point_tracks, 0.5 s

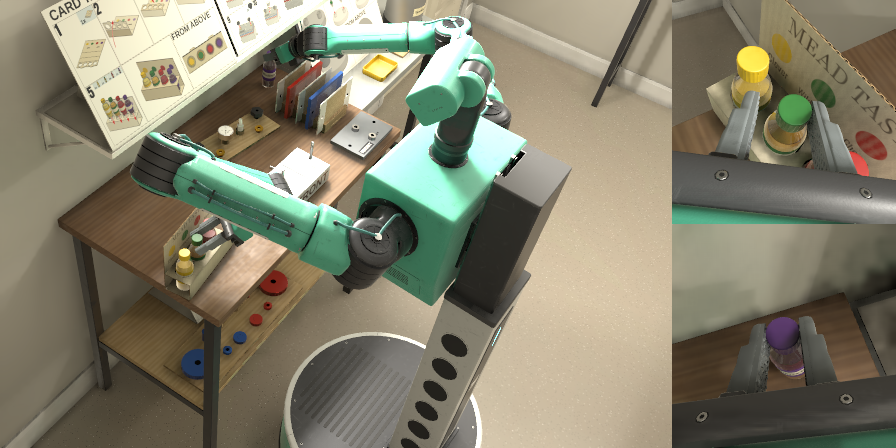R -190 -497 2280, -66 2 75, 65 -50 57, 24. L -311 41 1760, -84 53 15, -35 -72 60, 39. Base. Camera 1459, 13 -67 -73
0: (295.6, 46.4, 2.189)
1: (265.2, 57.0, 2.267)
2: (275.5, 51.3, 2.292)
10: (241.3, 212.9, 1.742)
11: (194.9, 231.4, 1.778)
12: (201.2, 250.5, 1.742)
base: (0.000, 0.000, 0.000)

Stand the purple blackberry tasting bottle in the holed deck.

0: (275.3, 60.7, 2.113)
1: (245.3, 67.8, 2.192)
2: (250.1, 64.8, 2.204)
10: (229.4, 184.8, 1.651)
11: (184.7, 203.6, 1.703)
12: (187.7, 223.2, 1.665)
